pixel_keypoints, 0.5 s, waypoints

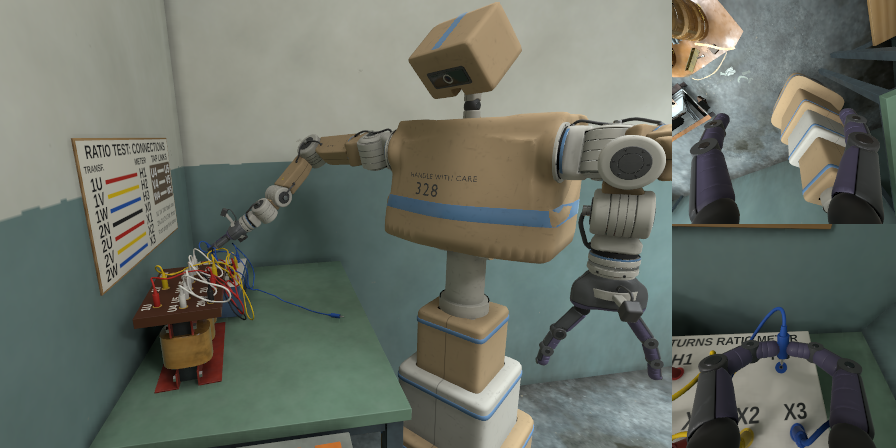R -434 88 1263, -82 56 9, -5 -23 97, 6, tips 0 -13 130, 0 10 131. L 400 213 563, 3 97 24, -96 -4 28, 126, tips 0 75 146, 0 -74 147. Base. Camera 531, -3 -97 -23

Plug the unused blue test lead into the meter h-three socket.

R401513502373542506375540498t500508496i500487492 L769598500 B500500500
